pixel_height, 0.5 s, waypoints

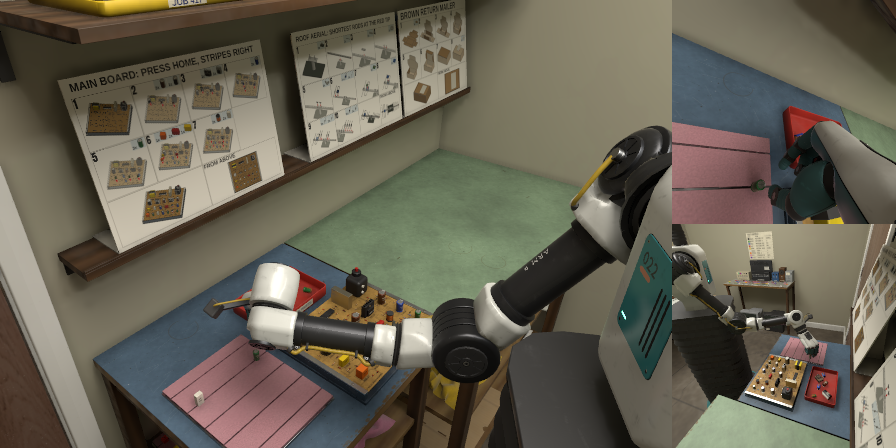R -151 703 732, 0 100 0, -39 0 92, 10, tips 15 29 124, 15 65 125, 6 43 74, -10 40 66, -22 39 59. Base. Camera 735, 0 52 86, 100 -1 0

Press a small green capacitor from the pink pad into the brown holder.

R254341030500502500501t500500500i500500500m500500500r500500500l500500499 B500500500
